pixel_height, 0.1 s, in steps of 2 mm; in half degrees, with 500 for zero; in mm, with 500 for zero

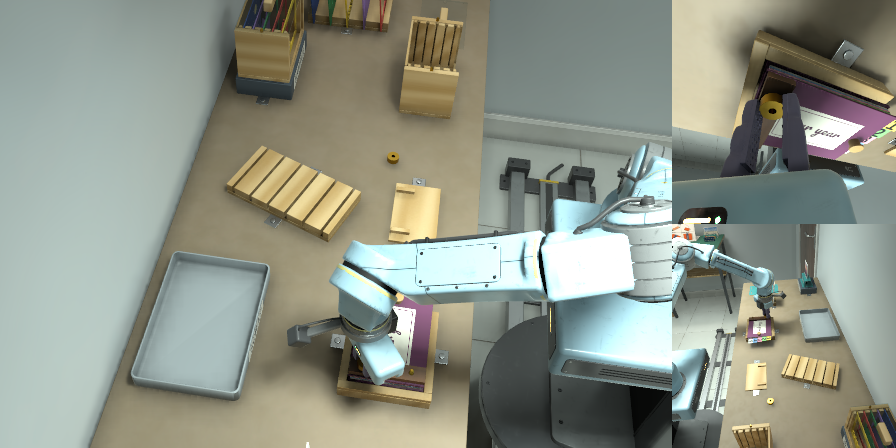R 66 993 547, 0 100 0, -44 0 90, 20. Camera 1859, 2 78 62, 100 -3 0

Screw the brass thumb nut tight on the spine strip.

R364353433500555500480
